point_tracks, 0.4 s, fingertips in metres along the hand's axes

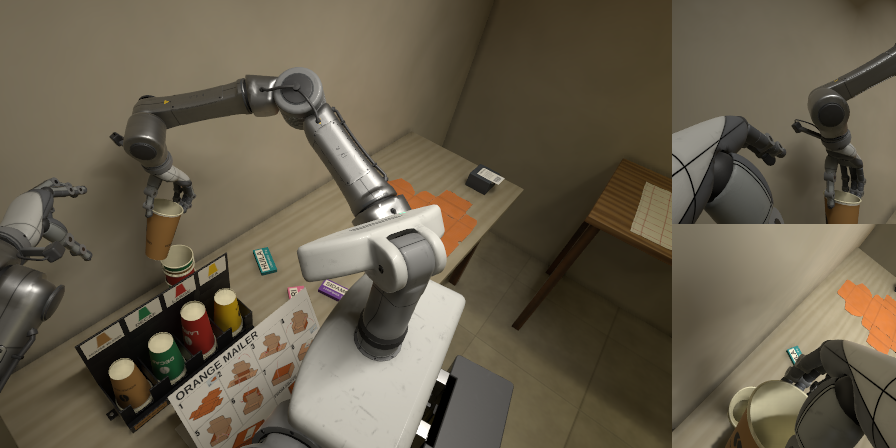R -438 -41 1021, -38 83 41, 44 -23 87, 75, tips 12 9 134, 25 101 136, 7 99 135, -11 97 132. L -457 -4 728, 13 18 97, 33 92 -21, 104, tips 9 10 133, 26 -112 135, 7 -112 136, -11 -44 71. Base. Camera 1164, 12 -72 -69
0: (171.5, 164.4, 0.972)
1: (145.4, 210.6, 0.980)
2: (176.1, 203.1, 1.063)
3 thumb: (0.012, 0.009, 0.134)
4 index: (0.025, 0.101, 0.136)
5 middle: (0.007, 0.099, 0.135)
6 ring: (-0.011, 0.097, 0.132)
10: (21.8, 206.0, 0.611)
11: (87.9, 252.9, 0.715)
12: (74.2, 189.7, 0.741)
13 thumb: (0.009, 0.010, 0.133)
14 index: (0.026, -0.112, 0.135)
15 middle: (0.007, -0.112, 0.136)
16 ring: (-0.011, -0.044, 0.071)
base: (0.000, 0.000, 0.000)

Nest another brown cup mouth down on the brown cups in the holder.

0: (189.9, 173.6, 1.003)
1: (149.8, 208.2, 0.955)
2: (170.3, 217.7, 1.029)
3 thumb: (0.009, 0.015, 0.134)
4 index: (0.026, 0.097, 0.136)
5 middle: (0.007, 0.094, 0.135)
6 ring: (-0.011, 0.096, 0.132)
10: (23.4, 205.2, 0.612)
11: (88.9, 252.3, 0.715)
12: (74.9, 189.6, 0.742)
16 ring: (-0.010, -0.044, 0.071)
